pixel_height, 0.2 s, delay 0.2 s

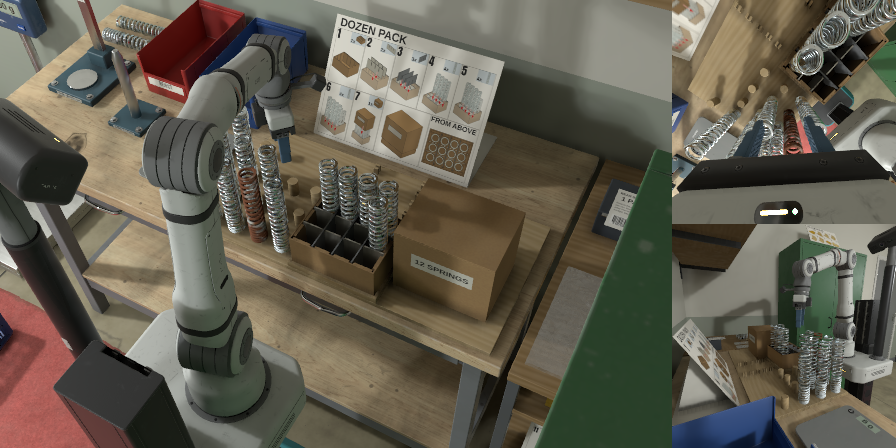R -158 1040 1075, 1 100 0, 27 -1 -96, 57. Base. Camera 1300, -4 77 64, 100 5 0

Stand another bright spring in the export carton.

R262138254501500501500 B500500500
